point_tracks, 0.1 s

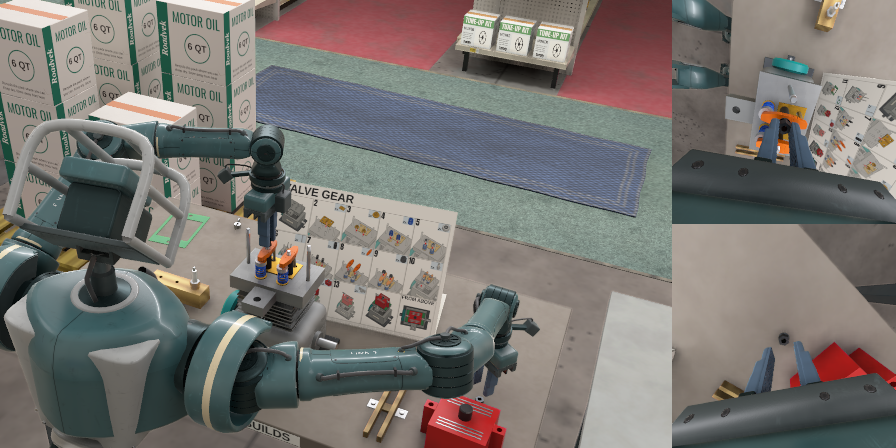R 297 324 1578, -4 84 54, 50 49 -72, 28. L -138 28 1567, -5 84 54, 39 -48 78, 15. Base. Camera 1165, 5 -84 -54
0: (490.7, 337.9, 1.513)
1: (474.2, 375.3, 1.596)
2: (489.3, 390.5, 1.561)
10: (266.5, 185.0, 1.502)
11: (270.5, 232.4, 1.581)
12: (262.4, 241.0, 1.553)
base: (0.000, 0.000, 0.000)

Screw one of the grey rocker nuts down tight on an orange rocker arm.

10: (266.4, 187.5, 1.505)
11: (268.8, 236.6, 1.578)
12: (264.2, 241.5, 1.562)
